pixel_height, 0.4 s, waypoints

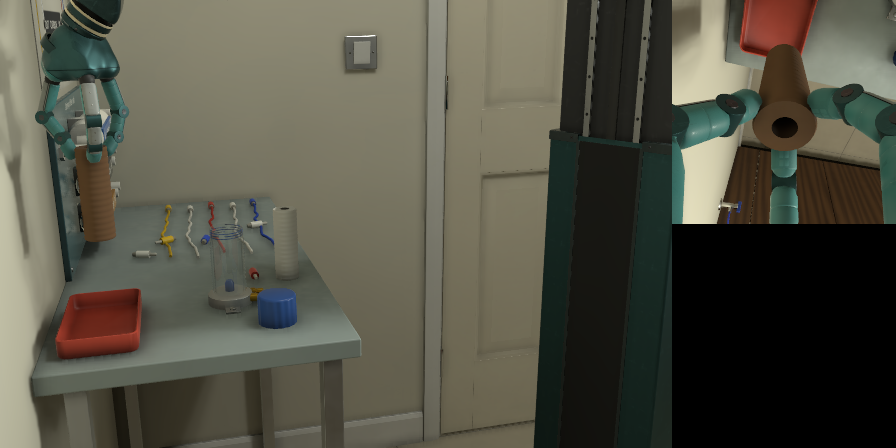R -333 156 975, 0 100 0, 100 0 -6, 35, tips 0 -25 152, 23 13 152, -22 13 152. Base. Camera 440, -1 27 96, 100 2 0

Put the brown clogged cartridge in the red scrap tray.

R097219186500500500485t500512495i483491493m517490492 B500500500
